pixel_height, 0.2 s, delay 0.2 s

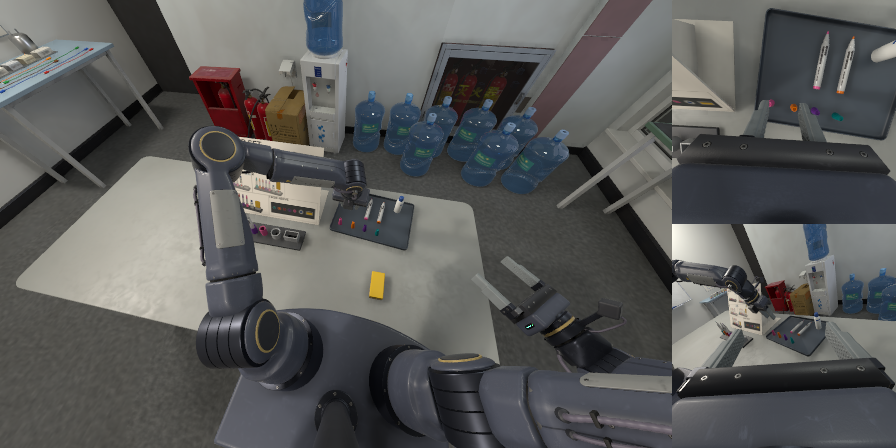R 353 473 192, -48 11 87, 86 24 45, 110. L 50 629 507, 3 94 34, 97 5 -23, 39. Base. Head 14 56. Camera 760, 0 83 56, 100 0 0

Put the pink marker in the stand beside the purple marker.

R494270287500500500500 L364201087469505505500 B500500500 E499500
